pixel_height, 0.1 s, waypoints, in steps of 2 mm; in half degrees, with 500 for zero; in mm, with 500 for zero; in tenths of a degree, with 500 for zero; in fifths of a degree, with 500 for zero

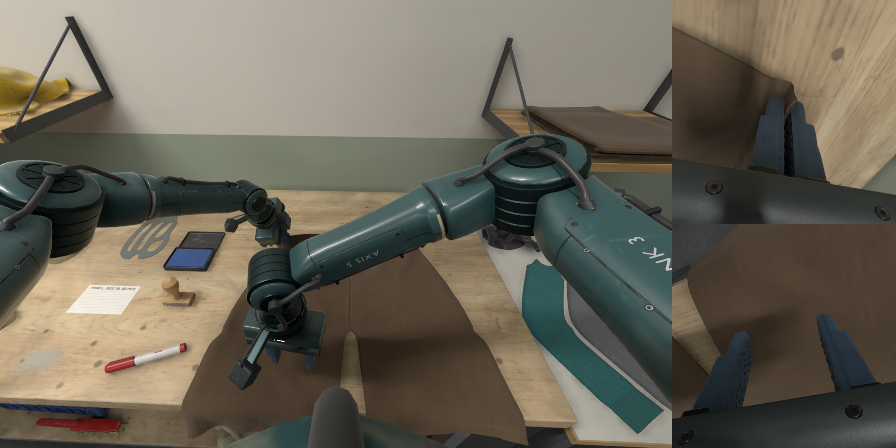R -73 473 209, 1 100 0, -98 1 18, 50. L -138 508 545, 21 90 39, 1 -40 92, 3. Base. Head 0 40. Camera 1197, 0 64 76, 100 0 0

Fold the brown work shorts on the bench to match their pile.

R278368360500492501500 L284237345500500500497 B500500500 E500498
